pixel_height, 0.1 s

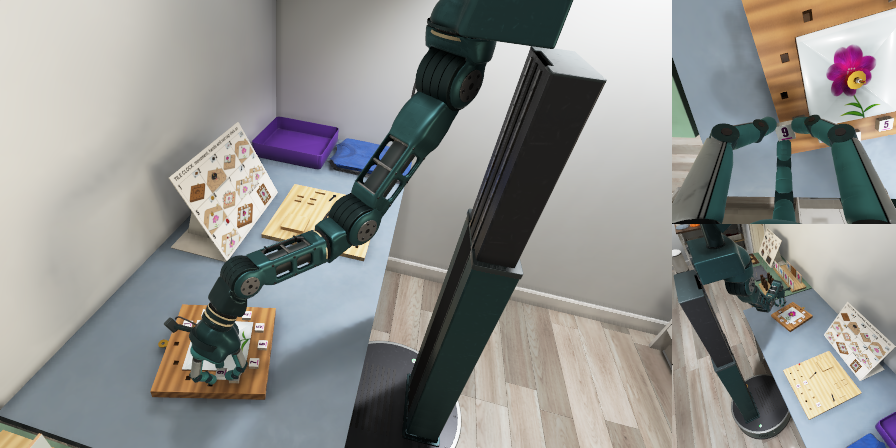R -175 771 483, 0 100 0, 68 0 73, 21, tips 0 -19 153, 16 9 152, -16 9 152. Base. Camera 857, 5 60 80, 100 -9 0

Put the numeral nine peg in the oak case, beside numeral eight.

R219371086500500500485t500510496i492492496m508493496 B508500501
